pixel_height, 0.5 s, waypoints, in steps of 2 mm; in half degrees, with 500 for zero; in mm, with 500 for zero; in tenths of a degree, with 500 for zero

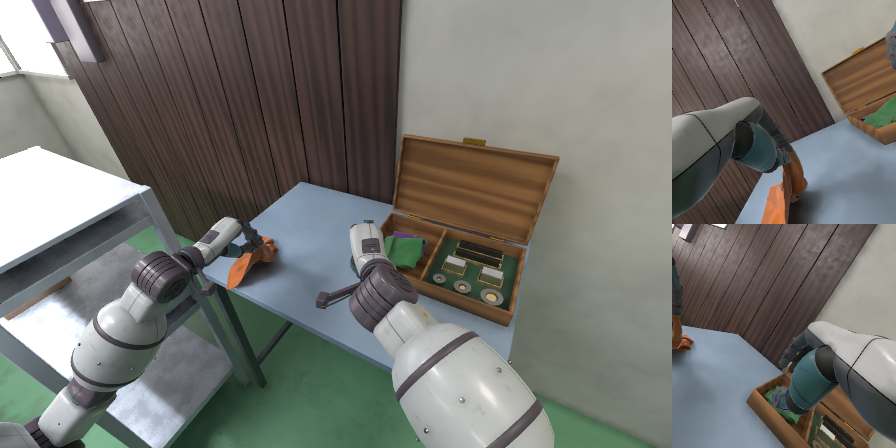R 23 512 536, -1 82 57, 3 -57 82, 44, tips 21 26 153, 30 90 154, 6 90 154. L -261 543 632, 35 76 55, -29 64 -71, 0, tips 19 -54 152, 30 -66 155, 5 -57 153. Base. Camera 1554, -5 61 79, 100 8 0

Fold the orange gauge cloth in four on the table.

R361254521500500500501t500499500i500500500m500500500 L265224532496505507500t507468484i499525488m502507496 B500500500
